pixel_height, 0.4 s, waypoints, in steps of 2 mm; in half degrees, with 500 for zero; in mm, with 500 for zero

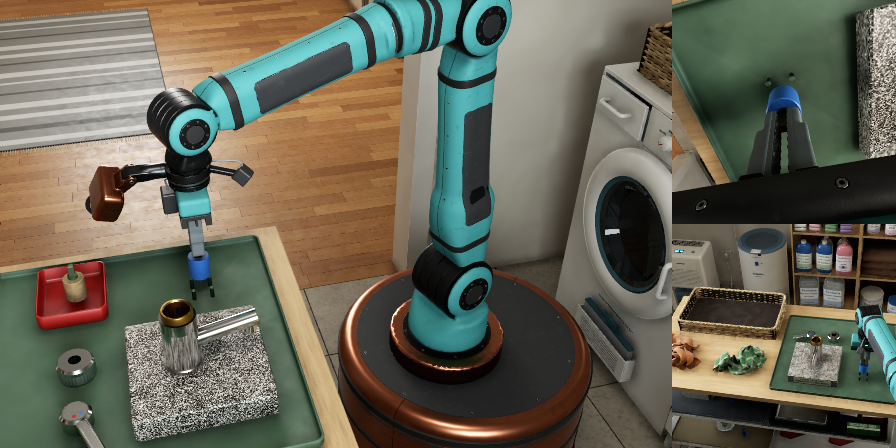R -222 757 1036, 0 100 0, 27 0 -96, 8. Camera 1712, 0 57 82, 100 -1 0

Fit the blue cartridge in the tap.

R186207528500501501492
